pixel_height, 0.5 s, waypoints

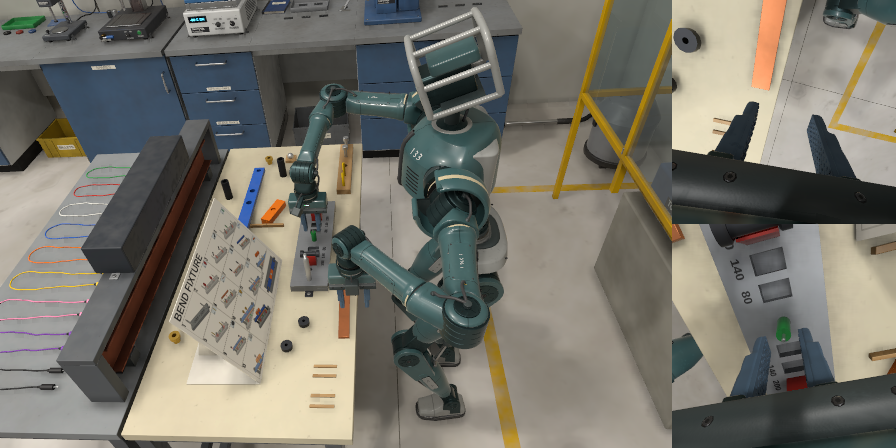R -163 1015 1110, 0 100 1, -100 0 6, 30. L -38 968 769, 0 100 -1, 100 0 -3, 50. Base. Camera 1099, -6 67 74, 100 9 0

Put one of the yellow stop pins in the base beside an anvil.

R312196167500500500500 L354301131 B500500500
